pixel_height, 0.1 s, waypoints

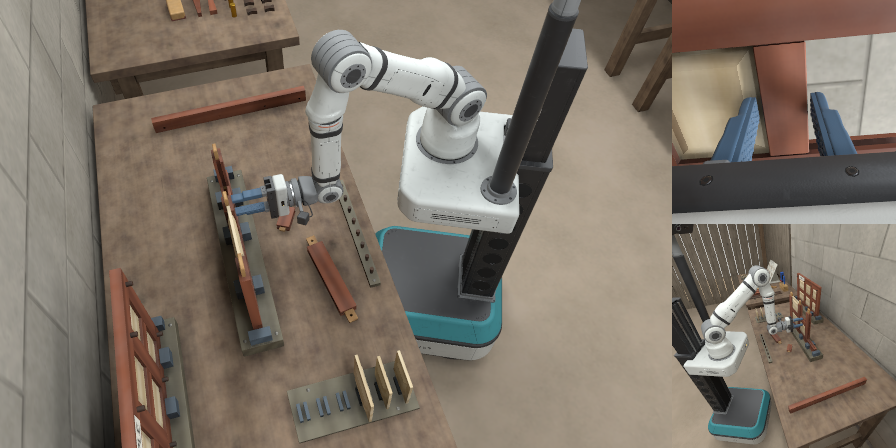R -243 1145 846, -97 0 -26, 0 -100 0, 41. Base. Camera 1334, 0 82 57, 100 0 0

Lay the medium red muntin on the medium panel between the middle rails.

R237204190501499500499 B501500500
